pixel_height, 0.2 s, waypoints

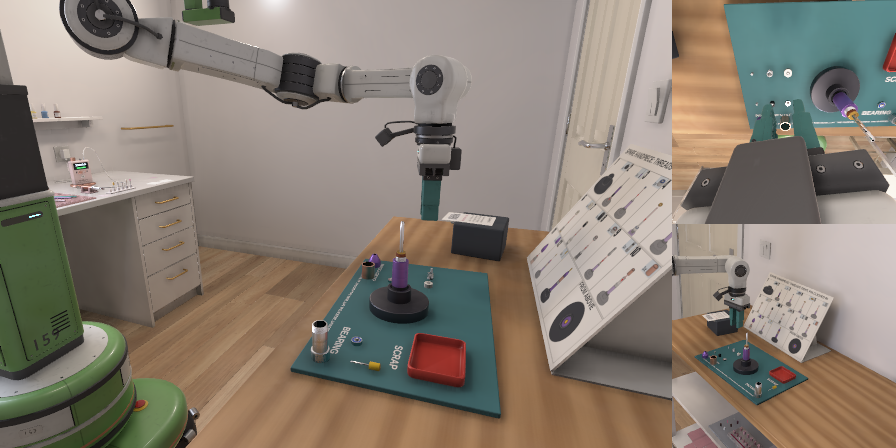R 169 186 679, 0 100 0, -16 0 -99, 24. Base. Camera 340, 0 29 96, 100 0 0

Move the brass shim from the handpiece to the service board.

R423195189500492500500
